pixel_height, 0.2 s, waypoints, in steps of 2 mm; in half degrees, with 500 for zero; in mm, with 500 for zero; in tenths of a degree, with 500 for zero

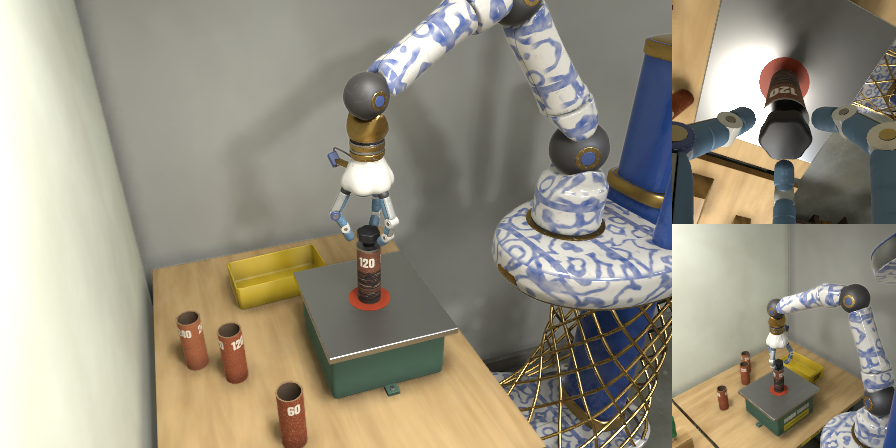R 38 527 875, 0 100 0, 98 0 18, 51, tips 0 -34 146, 29 17 146, -29 17 146. Base. Camera 1551, -2 50 86, 100 4 0

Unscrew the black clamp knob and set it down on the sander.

R368230512500504500501t500499500i501501500m500500500 B500500500
